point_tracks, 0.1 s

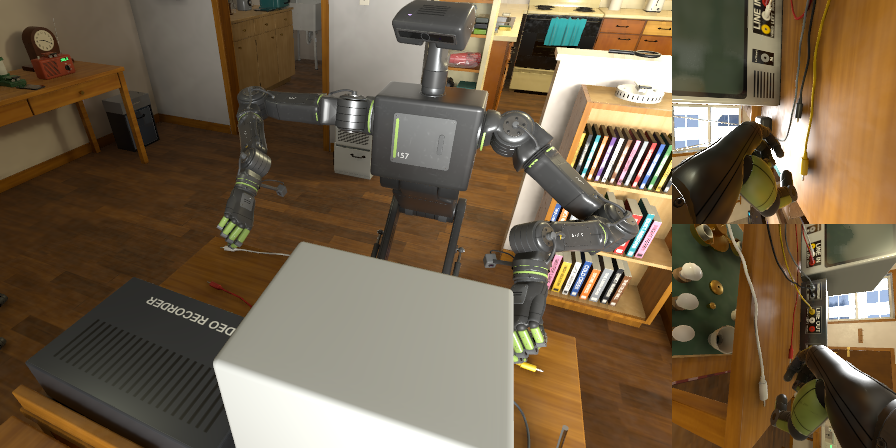R -282 48 1022, -61 76 24, 36 53 -77, 10, tips 17 29 106, 18 65 108, 7 43 74, -10 40 66, -21 39 60. L 360 247 731, 37 93 0, 81 -33 49, 10, tips 17 -29 107, 17 -65 108, 7 -43 74, -10 -40 66, -21 -39 60. Base. Camera 1453, 0 -82 -57
0: (251.3, 205.8, 0.994)
1: (224.4, 238.3, 1.034)
2: (226.1, 244.9, 1.010)
3: (0.017, 0.029, 0.106)
4: (0.018, 0.065, 0.108)
5: (0.007, 0.043, 0.074)
6: (-0.010, 0.040, 0.066)
7: (-0.021, 0.039, 0.060)
10: (506.5, 296.7, 0.731)
11: (535.4, 353.2, 0.738)
12: (526.1, 361.2, 0.723)
13: (0.017, -0.029, 0.107)
14: (0.017, -0.065, 0.108)
15: (0.007, -0.043, 0.074)
16: (-0.010, -0.040, 0.066)
17: (-0.021, -0.039, 0.060)
base: (0.000, 0.000, 0.000)

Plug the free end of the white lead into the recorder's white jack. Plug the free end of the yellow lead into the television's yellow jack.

0: (251.7, 208.8, 0.999)
1: (225.0, 240.8, 1.040)
2: (226.5, 247.5, 1.016)
5: (0.007, 0.044, 0.074)
7: (-0.021, 0.039, 0.059)
10: (505.4, 301.0, 0.736)
11: (534.2, 357.1, 0.743)
12: (524.8, 365.2, 0.728)
17: (-0.021, -0.039, 0.059)
